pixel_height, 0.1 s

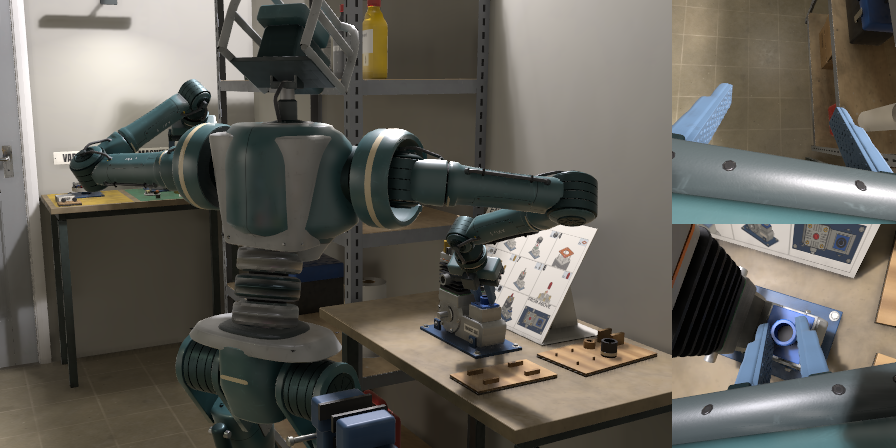R 337 490 1699, 33 80 50, 83 1 -56, 23. L -377 190 2025, -17 74 65, 97 0 25, 95. Base. Camera 612, 0 18 98, 100 1 0

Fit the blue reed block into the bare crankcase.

R484296122500500500517 L192153422 B500500500
